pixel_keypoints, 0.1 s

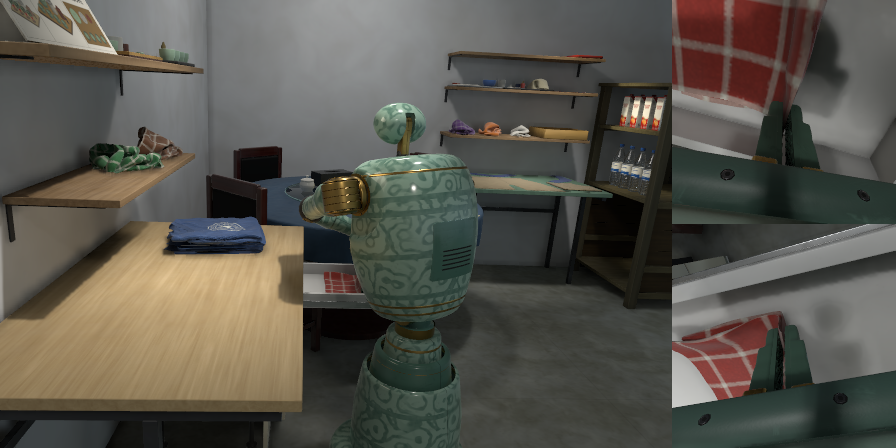R 96 194 2141, -20 94 26, 98 19 9, 5. L 110 251 1938, -19 95 25, 98 17 10, 5. Base. Camera 1397, 5 -96 -26

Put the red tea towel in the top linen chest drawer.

R533536503524575503527575503 L539561503534605503531603504 B500500500
